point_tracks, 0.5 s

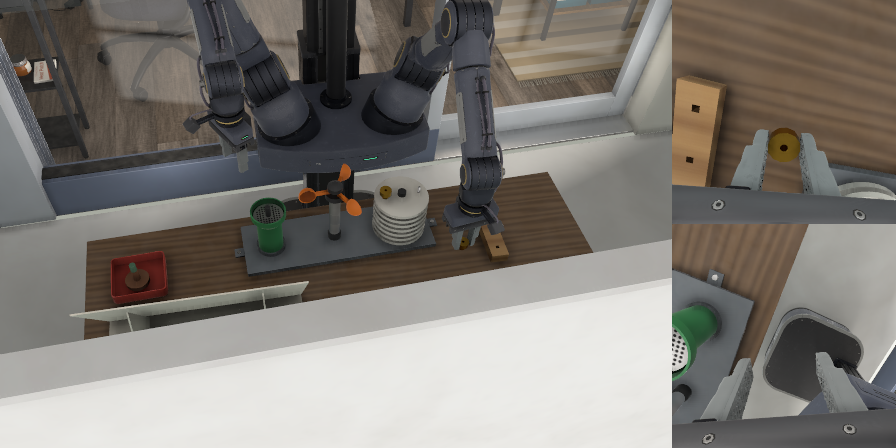R -230 -149 1534, -1 64 77, -63 -61 49, 55. L 292 40 1544, -2 64 76, -95 24 -22, 27. Base. Camera 1262, 1 -64 -77
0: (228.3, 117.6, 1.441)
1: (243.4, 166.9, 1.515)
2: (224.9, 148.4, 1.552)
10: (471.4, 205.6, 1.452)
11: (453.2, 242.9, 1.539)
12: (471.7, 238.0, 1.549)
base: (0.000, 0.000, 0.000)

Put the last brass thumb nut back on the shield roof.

0: (228.2, 117.8, 1.441)
1: (243.3, 167.0, 1.515)
2: (224.9, 148.5, 1.552)
10: (460.2, 176.7, 1.422)
11: (451.1, 219.9, 1.503)
12: (452.6, 208.0, 1.525)
